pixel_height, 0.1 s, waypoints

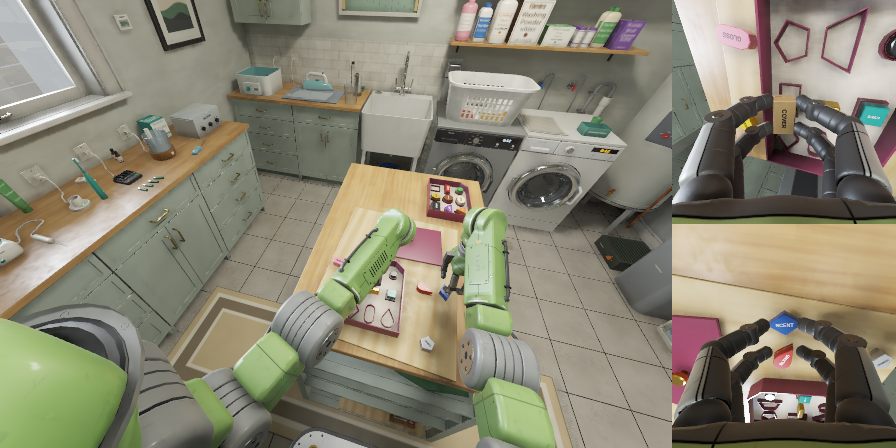R 360 669 429, 0 100 0, -15 0 -99, 30, tips 18 -23 147, 18 23 147, -18 22 146, -18 -23 146. L 80 668 444, -26 96 7, 93 27 -26, 23, tips 18 20 147, 18 -19 146, -18 -19 146, -18 19 146. Base. Head 15 45. Camera 747, 0 70 72, 100 0 0

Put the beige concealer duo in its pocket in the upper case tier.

R450281077500500500501t500500500m500499500r500501500 L359278069500499500486t500497499i500505499m500506499r500493498 B501500500 E499499
